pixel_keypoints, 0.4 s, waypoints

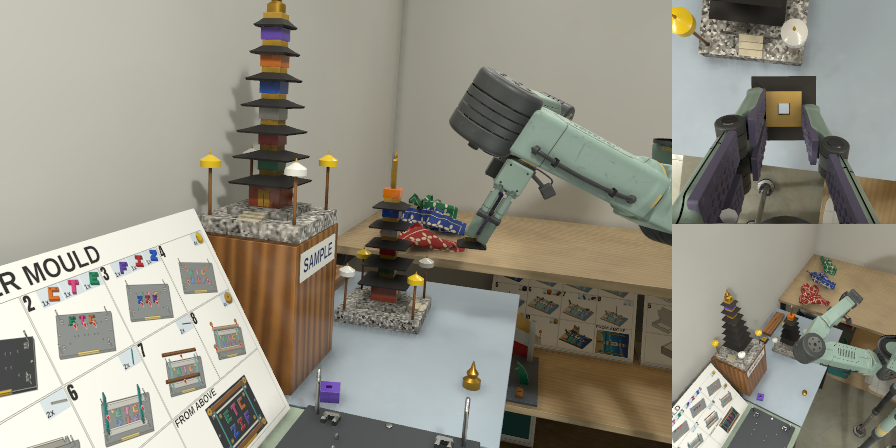R 278 10 1193, -45 85 27, 20 -20 96, 27. Base. Camera 427, 5 -98 -21

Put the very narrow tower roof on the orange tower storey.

R644302459610390466612388459 B500500500
